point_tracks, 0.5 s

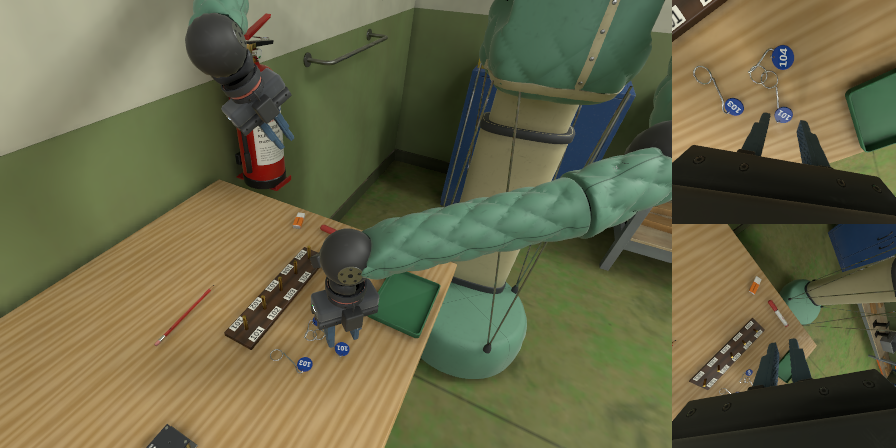R -105 -170 712, 37 48 80, 73 -68 8, 16. L 13 214 689, -3 78 62, 93 -20 30, 39. Camera 640, 2 -78 -62
0: (248.0, 90.3, 0.617)
1: (275.2, 143.3, 0.711)
2: (288.6, 131.2, 0.714)
10: (344.3, 293.2, 0.614)
11: (355.6, 330.3, 0.697)
12: (327.1, 339.4, 0.680)

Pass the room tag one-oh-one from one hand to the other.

0: (248.1, 90.3, 0.616)
1: (275.2, 143.3, 0.711)
2: (288.6, 131.3, 0.713)
10: (344.4, 300.7, 0.625)
11: (355.4, 335.9, 0.709)
12: (327.8, 345.8, 0.690)
